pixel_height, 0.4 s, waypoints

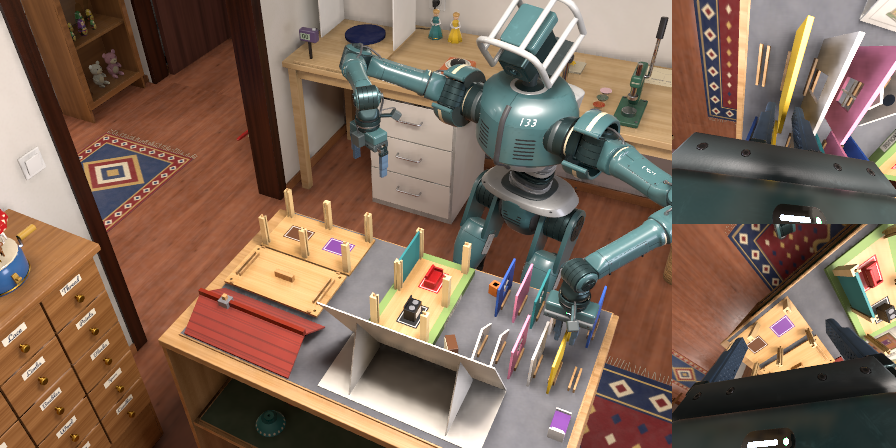R 22 1123 1573, 0 100 0, 59 0 -81, 110. L 466 1307 1074, 0 100 0, -87 0 49, 24. Base. Camera 1419, -4 65 76, 100 6 0

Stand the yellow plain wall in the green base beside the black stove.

R369162296 L563341092500502500500 B500500500
